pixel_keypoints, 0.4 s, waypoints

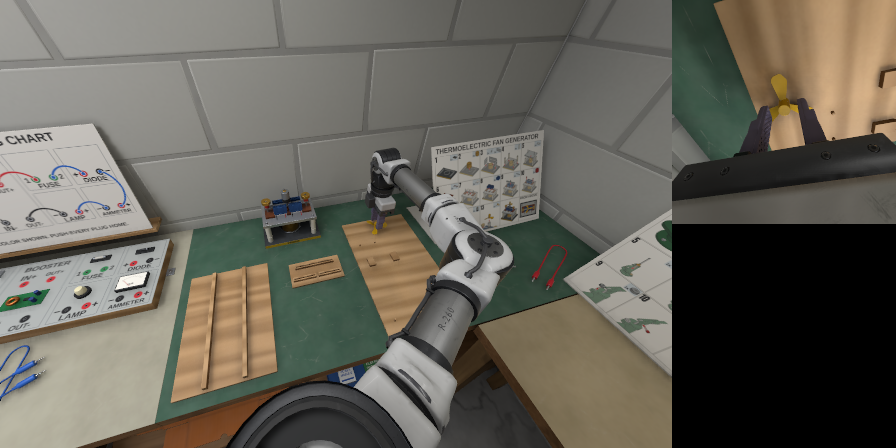R 137 -9 827, 0 72 69, 27 67 -70, 34. Base. Camera 593, 0 -72 -69

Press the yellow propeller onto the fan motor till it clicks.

R544453505538492493541501515
